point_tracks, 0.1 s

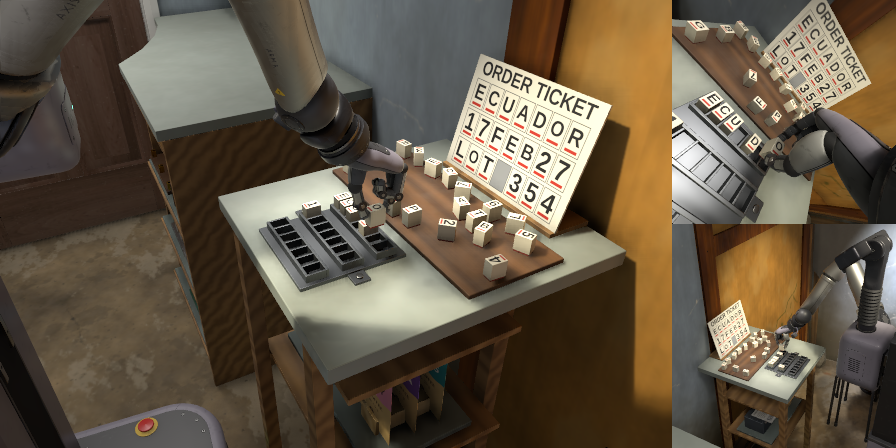R 54 -22 738, 3 83 56, 89 -27 36, 11, tips 13 22 105, 13 55 106, 6 37 56, -8 35 50. Base. Camera 1261, -2 -83 -55
0: (376.2, 123.8, 0.672)
1: (364.9, 209.7, 0.733)
2: (384.8, 203.7, 0.744)
3: (0.013, 0.022, 0.105)
4: (0.013, 0.055, 0.106)
5: (0.006, 0.037, 0.056)
6: (-0.008, 0.035, 0.050)
base: (0.000, 0.000, 0.000)

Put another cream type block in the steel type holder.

0: (376.8, 128.0, 0.674)
1: (369.0, 212.2, 0.737)
2: (381.8, 208.3, 0.744)
3: (0.013, 0.028, 0.104)
4: (0.014, 0.050, 0.104)
5: (0.006, 0.037, 0.057)
